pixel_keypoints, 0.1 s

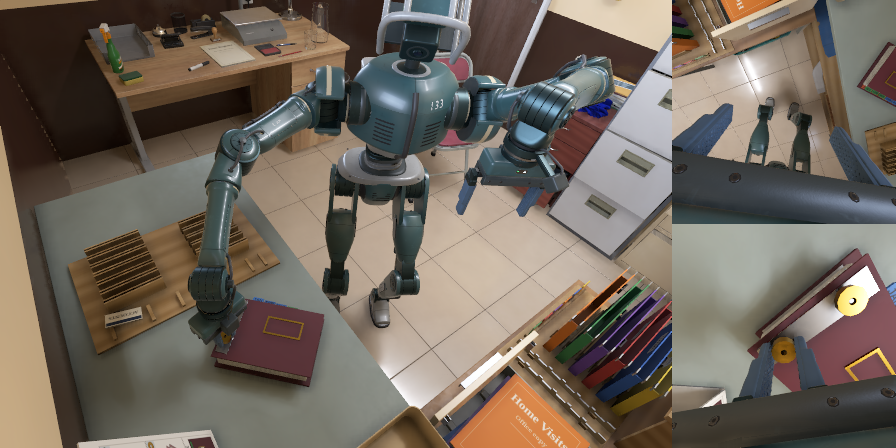R -251 253 845, -8 69 72, 60 -54 58, 24. L 295 -30 707, -8 68 73, -100 -3 -8, 110. Base. Camera 889, 8 -68 -73

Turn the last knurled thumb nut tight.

R381624499377675499399656499 L681398500
